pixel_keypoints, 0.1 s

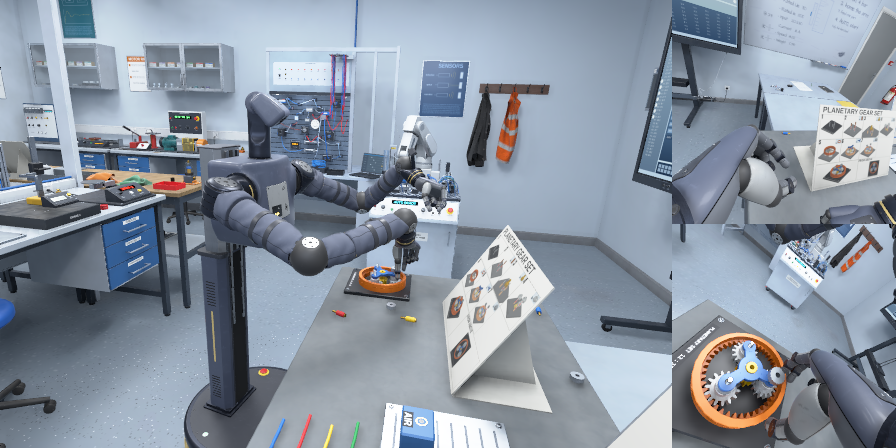R 203 149 1265, -4 96 28, 31 -26 91, 60, tips 14 11 124, 25 89 125, 7 83 125, -10 40 66, -21 39 59. L 326 -51 1311, -15 82 -55, -99 -7 15, 4, tips 15 -33 124, 15 -61 125, 7 -44 74, -10 -41 66, -22 -39 60. Base. Camera 562, 3 -96 -28

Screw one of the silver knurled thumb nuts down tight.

R566518488561577491565566485t500500500i498491500m500500500r500500500l500500500 L597434499595475499599476500t500500500i500500500m500500500r500500499l500500500 B500500500
